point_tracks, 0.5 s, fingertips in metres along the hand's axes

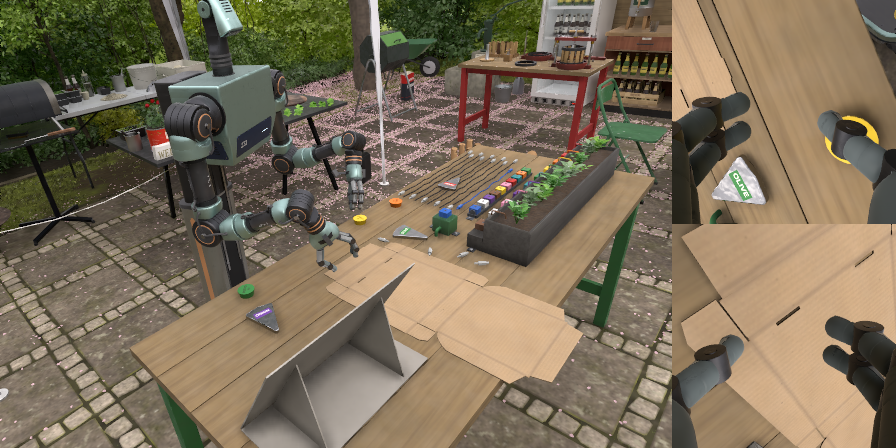R 22 106 1349, 50 66 56, 78 -62 3, 58, tips 0 -38 146, 12 37 147, -12 36 147. L 66 -68 1636, 1 100 -1, -22 1 97, 48, tips 0 33 146, 12 -32 147, -12 -32 147. Base. Camera 832, -8 -87 -48
0: (321.4, 232.6, 1.281)
1: (332.1, 266.6, 1.347)
2: (352.3, 250.3, 1.350)
3 thumb: (0.000, -0.038, 0.146)
4 index: (0.012, 0.037, 0.147)
5 middle: (-0.012, 0.036, 0.147)
10: (352.9, 171.4, 1.637)
11: (350.8, 204.9, 1.669)
12: (355.8, 203.9, 1.603)
13 thumb: (0.000, 0.033, 0.146)
14 index: (0.012, -0.032, 0.147)
15 middle: (-0.012, -0.032, 0.147)
base: (0.000, 0.000, 0.000)

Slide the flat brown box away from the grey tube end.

0: (321.2, 232.8, 1.281)
1: (331.8, 266.8, 1.347)
2: (352.3, 250.4, 1.349)
4 index: (0.012, 0.038, 0.147)
5 middle: (-0.012, 0.037, 0.147)
10: (352.7, 171.4, 1.637)
11: (350.7, 204.9, 1.669)
12: (355.6, 203.9, 1.602)
14 index: (0.012, -0.033, 0.147)
15 middle: (-0.012, -0.033, 0.147)
base: (0.126, 0.034, -0.216)
